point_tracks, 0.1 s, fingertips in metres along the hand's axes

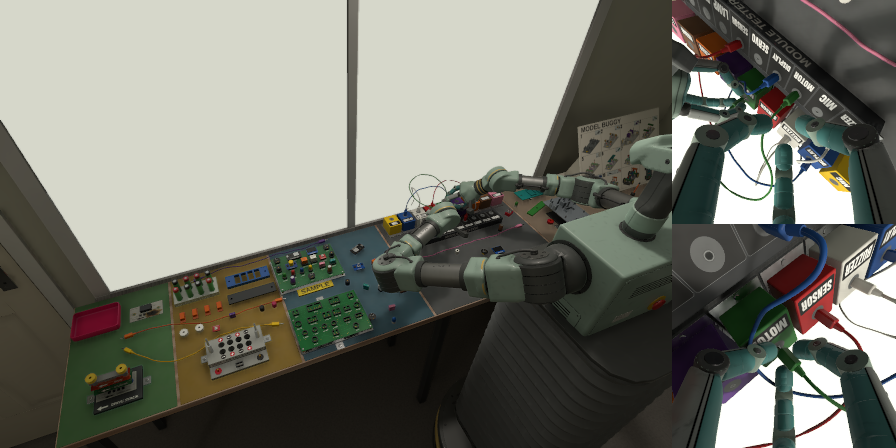R 453 -91 1616, -57 29 77, -60 -79 -14, 19, tips 0 -16 145, 16 9 146, -16 9 147. L 385 -10 1473, 19 5 98, -10 99 -3, 26, tips 0 21 146, 18 -10 146, -18 -11 146. Base. Camera 1099, -2 -74 -67
0: (471.2, 190.1, 1.524)
1: (449.3, 204.4, 1.619)
2: (444.0, 196.8, 1.614)
3 thumb: (0.000, -0.016, 0.145)
4 index: (0.016, 0.009, 0.146)
5 middle: (-0.016, 0.009, 0.147)
10: (441.2, 218.2, 1.356)
11: (438.4, 226.6, 1.472)
12: (439.6, 214.2, 1.474)
13 thumb: (0.000, 0.021, 0.146)
14 index: (0.018, -0.010, 0.146)
15 middle: (-0.018, -0.011, 0.146)
base: (0.000, 0.000, 0.000)

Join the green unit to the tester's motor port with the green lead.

0: (471.6, 187.0, 1.516)
1: (449.9, 202.2, 1.611)
2: (443.9, 193.5, 1.605)
3 thumb: (0.000, -0.024, 0.148)
10: (441.3, 218.2, 1.356)
11: (438.5, 226.6, 1.473)
12: (439.7, 214.1, 1.474)
14 index: (0.018, -0.011, 0.147)
15 middle: (-0.019, -0.011, 0.147)
